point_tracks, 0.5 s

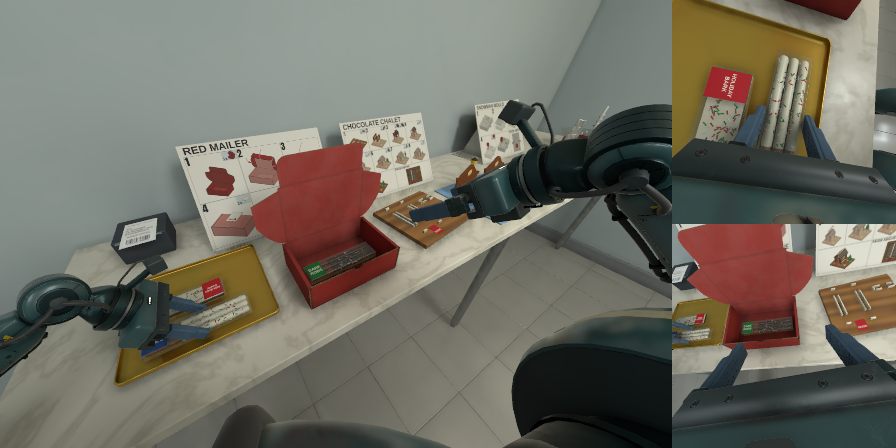R 180 -36 389, -45 14 88, 80 -37 46, 110. L -279 198 459, 52 46 72, 52 50 -69, 51. Base. Camera 1252, 0 -81 -59
0: (520.3, 180.5, 0.282)
1: (415.0, 215.2, 0.358)
2: (459.4, 190.6, 0.419)
10: (129.9, 308.6, 0.373)
11: (200.7, 334.1, 0.435)
12: (197.3, 306.1, 0.484)
base: (0.000, 0.000, 0.000)

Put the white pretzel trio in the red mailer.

10: (126.6, 304.9, 0.366)
11: (198.8, 329.4, 0.431)
12: (195.8, 304.5, 0.475)
